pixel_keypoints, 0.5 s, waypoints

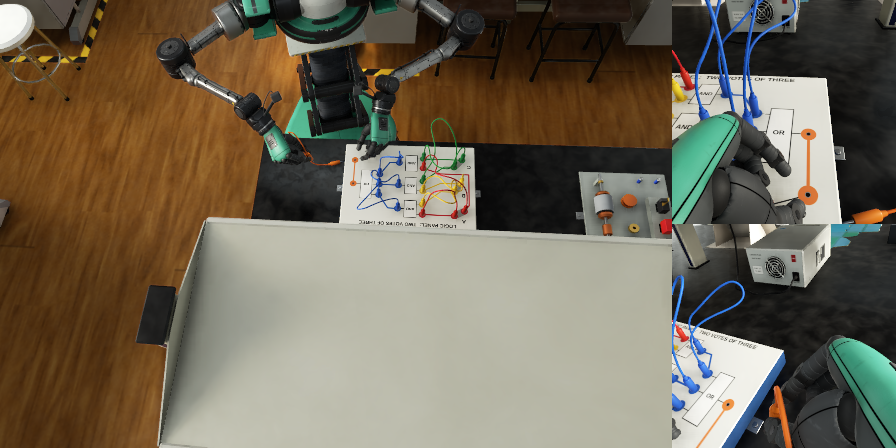R -86 -202 1440, 75 21 63, 8 92 -39, 2, tips 15 33 124, 16 55 125, 7 45 63, -10 43 56, -22 42 51. L 81 -227 1531, -47 52 71, -30 -85 43, 12, tips 15 -28 124, 15 -67 125, 7 -43 74, -10 -40 66, -21 -39 59. Base. Camera 1396, -8 -39 -92

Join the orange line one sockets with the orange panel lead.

R422329391446361415446367418t502516495i503484493m500500500r500500500l500500500 L527350506507385505513399503t500504500i500496500m500500499r500499499l500500500 B500500500
